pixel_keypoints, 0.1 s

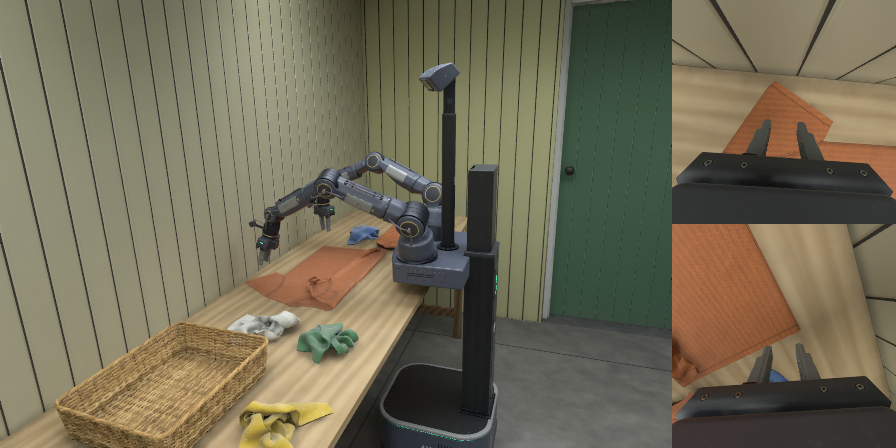R -52 22 2481, 9 96 28, -68 -15 72, 33. L -311 157 2077, -26 88 39, 40 -27 87, 36. Base. Camera 1612, -5 -96 -28

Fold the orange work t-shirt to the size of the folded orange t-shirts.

R487475503492510504485508502 L432523503429554505421561505 B500500500
